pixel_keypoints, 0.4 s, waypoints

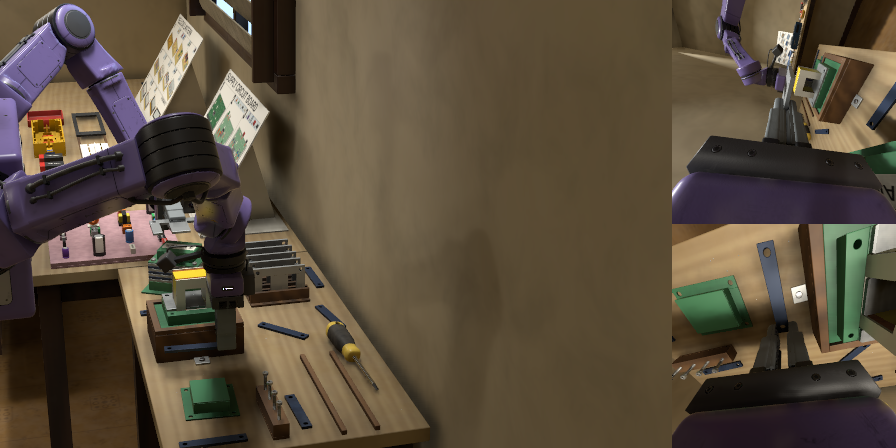R -174 181 1712, -1 94 35, -21 -35 91, 15. L -281 -4 1907, 28 34 -90, -2 94 35, 5. Base. Camera 1591, 2 -94 -35

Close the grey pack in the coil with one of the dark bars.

R398497525401604528398597520 L332462500341503500341487501 B500500500
